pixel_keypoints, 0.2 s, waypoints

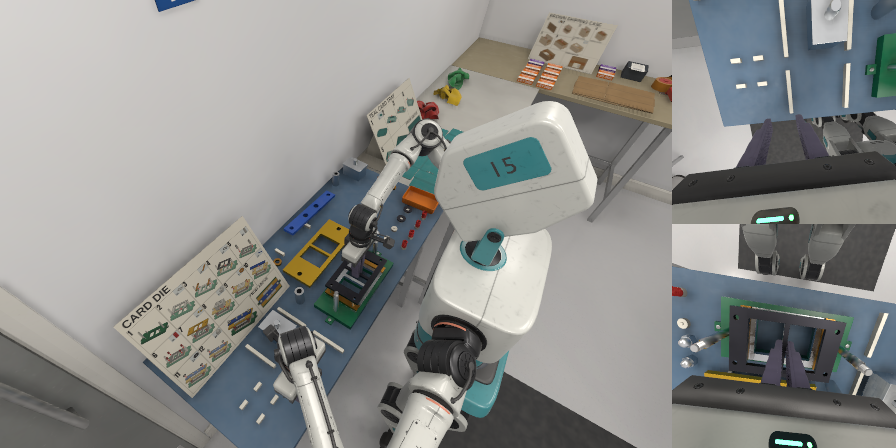R 68 154 1105, -1 66 75, -55 62 -56, 8. L -78 401 838, -2 66 75, 52 -64 57, 44. Base. Camera 1896, 2 -66 -75

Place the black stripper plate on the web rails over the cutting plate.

R522538504521568502519574507 L465717500 B500500500
